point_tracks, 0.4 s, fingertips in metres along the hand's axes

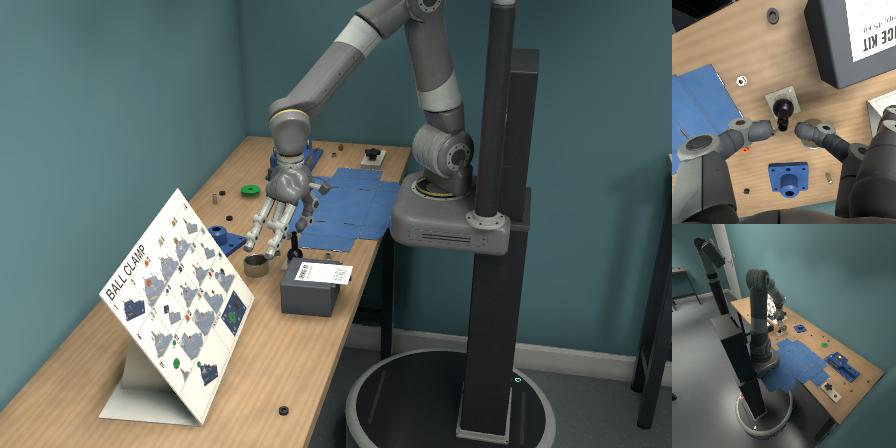R -98 23 1855, 1 89 46, -58 38 -72, 27, tips 0 -26 157, 30 125 157, 0 24 160, -30 125 157. Base. Camera 953, -1 -89 -45
0: (290.9, 186.0, 1.800)
1: (299.0, 229.0, 1.871)
2: (286.7, 236.7, 1.838)
3 thumb: (0.000, -0.026, 0.157)
4 index: (0.030, 0.125, 0.157)
5 middle: (0.000, 0.024, 0.160)
6 ring: (-0.030, 0.125, 0.157)
base: (0.000, 0.000, 0.000)

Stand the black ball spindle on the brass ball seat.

0: (291.2, 189.3, 1.804)
1: (299.0, 232.1, 1.875)
2: (286.8, 239.8, 1.841)
3 thumb: (0.000, -0.027, 0.157)
